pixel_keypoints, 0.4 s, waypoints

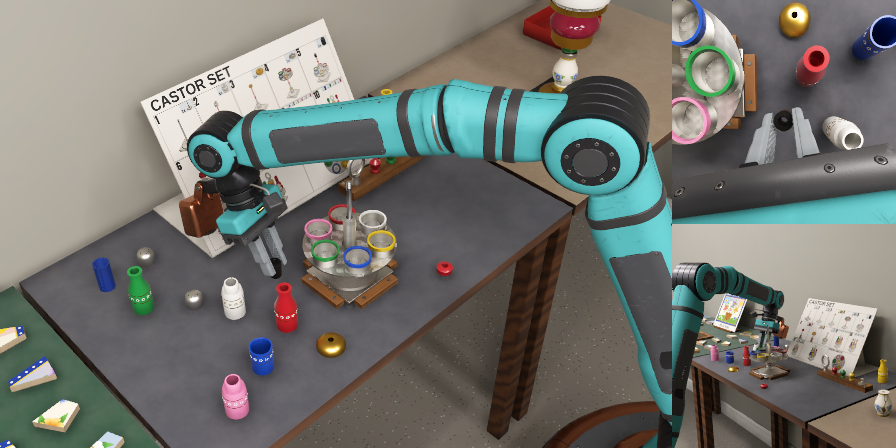R -103 65 1341, 32 83 45, -56 55 -62, 21. Camera 1009, -2 -75 -66

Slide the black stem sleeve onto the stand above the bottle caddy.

R456330441487427439480438447
